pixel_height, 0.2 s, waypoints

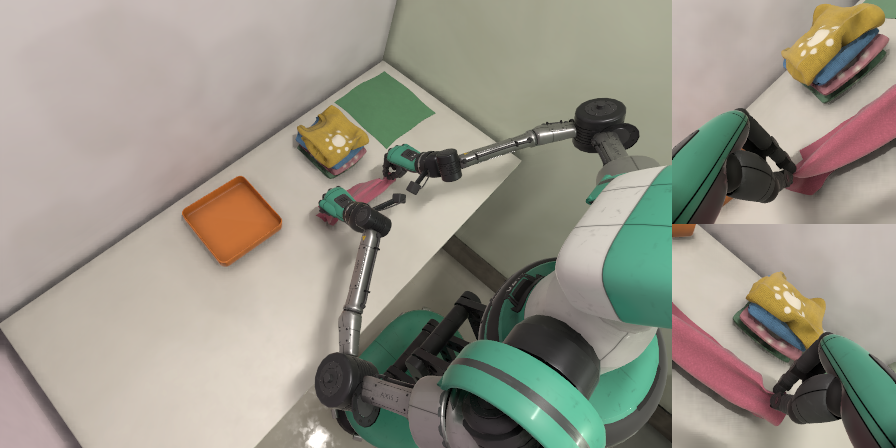R 239 918 650, -12 98 13, -70 -18 69, 0, tips 14 38 125, 17 51 126, 7 45 63, -10 43 56, -22 42 51. L 88 920 522, -10 98 15, 57 18 -80, 0, tips 9 -40 124, 18 -47 124, 6 -45 63, -10 -43 56, -22 -42 51. Base. Camera 992, 9 88 46, 100 -10 0

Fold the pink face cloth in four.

R387173073499501500501t505536483i507467481m500500500r500500500l500500500 L334211071499499500501t510469485i505528483m500500500r500500500l501501501 B501500500
